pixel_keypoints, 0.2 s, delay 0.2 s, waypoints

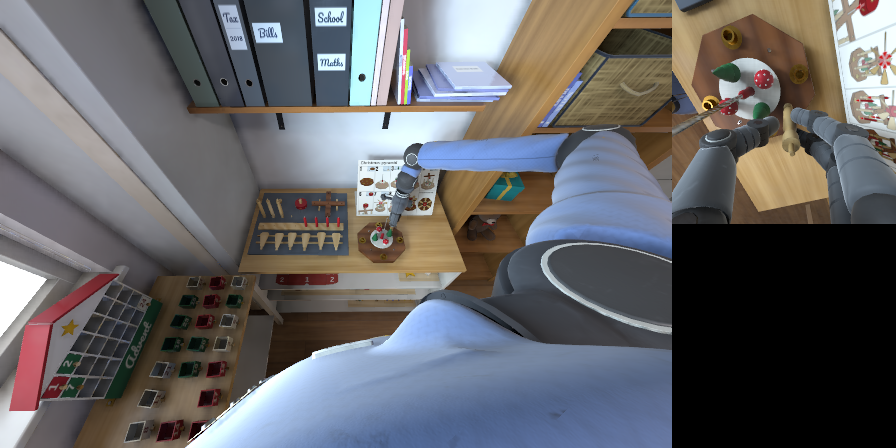R 278 -15 1078, 1 61 80, 36 -74 56, 14, tips 0 -18 177, 15 18 178, -15 19 178. Base. Head -23 53. Camera 979, 0 -60 -80

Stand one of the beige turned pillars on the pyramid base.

R563468501558499497556487506t500496500i500504500m500503500 B500500500 E501500
